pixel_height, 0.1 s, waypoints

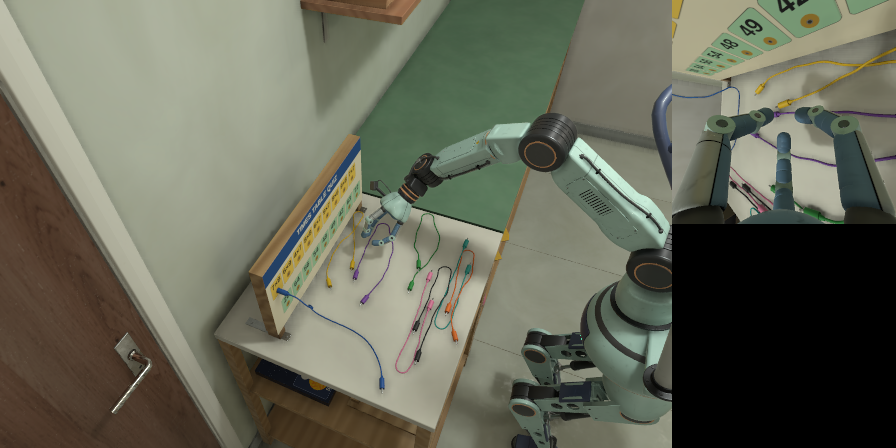R 31 1118 980, -68 64 -35, 57 77 30, 29, tips 0 -22 146, 20 11 146, -19 11 147. Base. Camera 1198, -4 73 68, 100 6 0

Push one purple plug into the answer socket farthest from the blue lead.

R369239058500497500499t500500501i500500500m500500500 B501500499
